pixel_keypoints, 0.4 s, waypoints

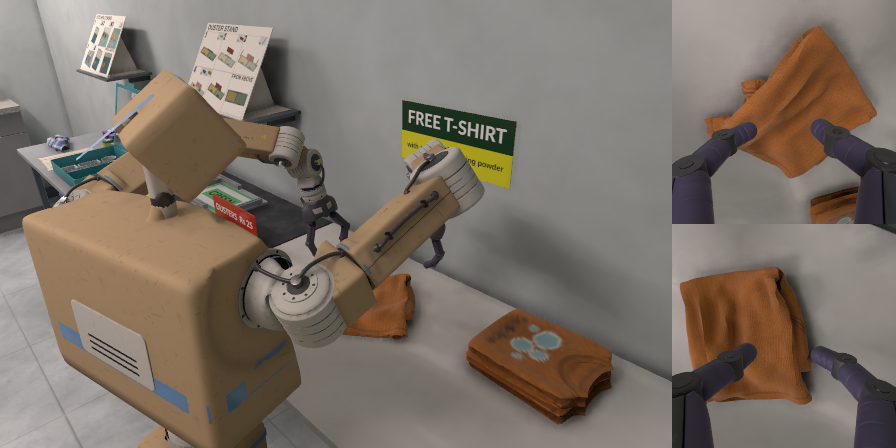R 188 81 1238, -9 70 70, 89 37 -26, 46, tips 0 -31 146, 0 31 146. L -9 65 1314, 28 88 38, 82 -43 38, 45, tips 0 31 146, 0 -31 147. Base. Camera 1579, -5 -90 -44

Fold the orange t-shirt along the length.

R592499463573546468590569454t500500500i500500500 L477485470501546460479556477t500500500i500500500 B500500500
